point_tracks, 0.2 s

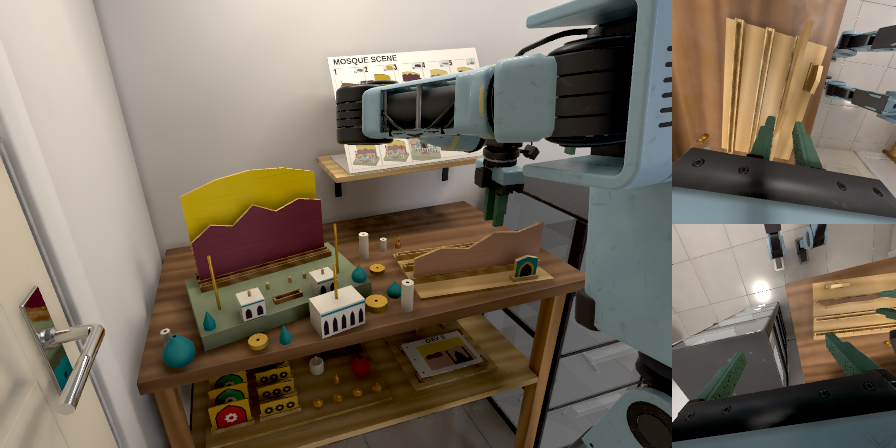R 555 -170 873, 5 91 41, -96 16 -23, 110. L 342 -14 878, 5 91 40, 18 39 -90, 26. Base. Camera 513, -5 -91 -41
0: (604.6, 85.7, 0.824)
1: (616.3, 140.6, 0.888)
2: (567.5, 147.7, 0.858)
10: (498.7, 162.9, 0.830)
11: (498.3, 220.8, 0.858)
12: (487.1, 212.9, 0.899)
base: (0.000, 0.000, 0.000)

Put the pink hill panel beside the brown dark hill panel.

0: (604.8, 85.4, 0.823)
1: (616.4, 140.3, 0.888)
2: (567.6, 147.3, 0.858)
10: (501.2, 163.2, 0.829)
11: (500.7, 221.0, 0.857)
12: (489.4, 213.1, 0.899)
